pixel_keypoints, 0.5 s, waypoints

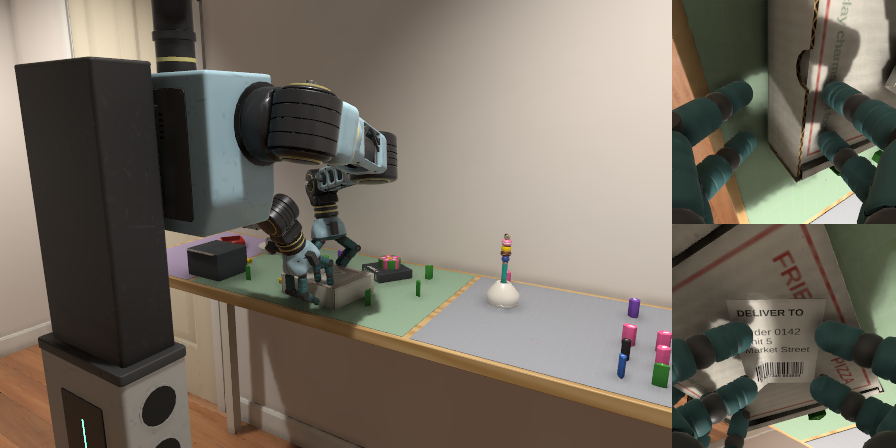R -7 115 1252, 12 99 6, 93 -13 35, 31, tips 19 -23 109, 19 23 109, -19 23 109, -19 -24 108. L -46 148 1149, 32 75 58, 53 -65 54, 42, tips 19 31 131, 19 -27 131, -19 -27 131, -19 32 131. Base. Camera 1245, -1 -97 -22

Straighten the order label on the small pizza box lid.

R491497500488572500507567500t500500500i500499499m500499499r500502500 L454525491482572482477582504t500482497i500521494m500521494r500476494 B500500500
